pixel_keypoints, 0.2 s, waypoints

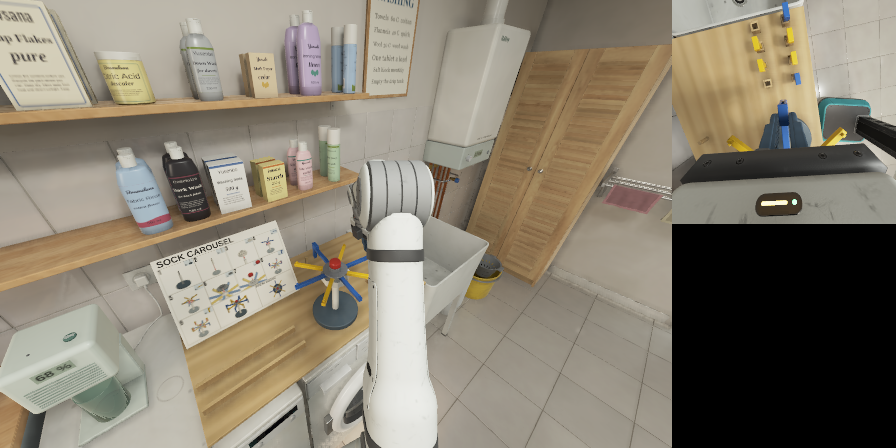R 114 87 847, 18 78 60, 52 45 -73, 13. Base. Camera 1658, 0 -85 -52

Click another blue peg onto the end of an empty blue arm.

R528502513530539506532544517 B500500501
